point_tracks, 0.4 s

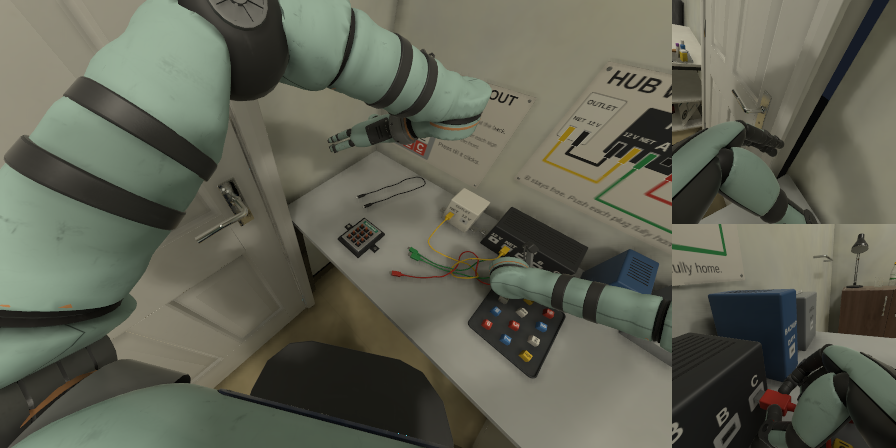R 564 155 592, 58 -2 82, 71 52 -48, 6, tips 16 24 92, 15 48 93, 5 37 53. L 36 -192 469, -23 -36 91, 88 -47 4, 81, tips 13 10 103, 18 -89 104, 3 -90 105. Base. Head 11 49. Camera 615, -2 -60 -80
0: (559.1, 294.4, 0.494)
1: (542.4, 278.4, 0.599)
2: (554.0, 284.8, 0.586)
3: (0.016, 0.024, 0.092)
4: (0.015, 0.048, 0.093)
5: (0.005, 0.037, 0.053)
10: (374.3, 129.9, 0.360)
11: (373.2, 120.2, 0.471)
12: (330.9, 141.9, 0.467)
13: (0.013, 0.010, 0.103)
14: (0.018, -0.089, 0.104)
15: (0.003, -0.090, 0.105)
base: (0.000, 0.000, 0.000)
head: (0.192, 0.851)

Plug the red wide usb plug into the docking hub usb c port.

0: (556.0, 291.1, 0.500)
1: (544.0, 277.7, 0.600)
2: (552.7, 282.9, 0.589)
3: (0.018, 0.050, 0.075)
4: (0.022, 0.022, 0.070)
10: (374.6, 129.8, 0.361)
11: (373.4, 120.3, 0.471)
12: (331.1, 141.9, 0.467)
15: (0.003, -0.089, 0.105)
